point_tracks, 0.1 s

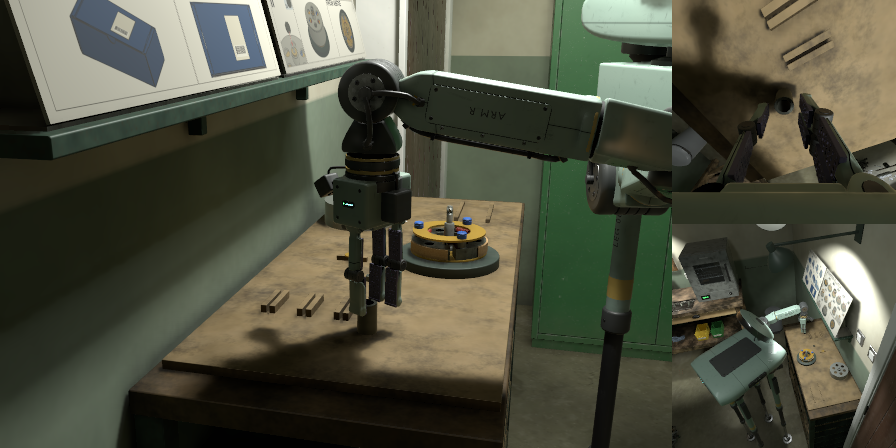R 44 85 888, 1 96 27, 68 -20 70, 38. Camera 1244, -1 -96 -27
0: (371.3, 197.3, 0.856)
1: (354.9, 299.6, 0.867)
2: (385.8, 286.9, 0.908)

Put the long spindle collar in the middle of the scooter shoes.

0: (371.4, 202.0, 0.858)
1: (354.9, 303.9, 0.870)
2: (385.8, 291.1, 0.911)
